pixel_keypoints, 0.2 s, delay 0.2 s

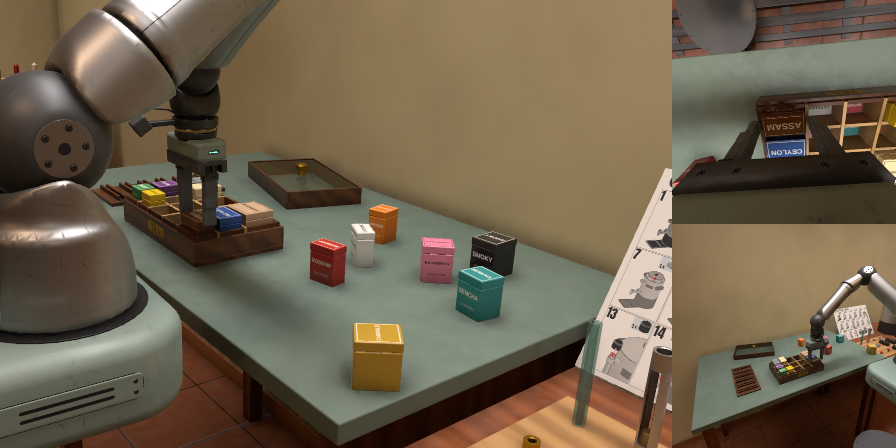R -220 -20 1119, -4 95 31, -62 -26 74, 68. Base. Camera 411, 4 -95 -31

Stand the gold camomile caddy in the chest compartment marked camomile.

R380352455387481449375457463 B500500500
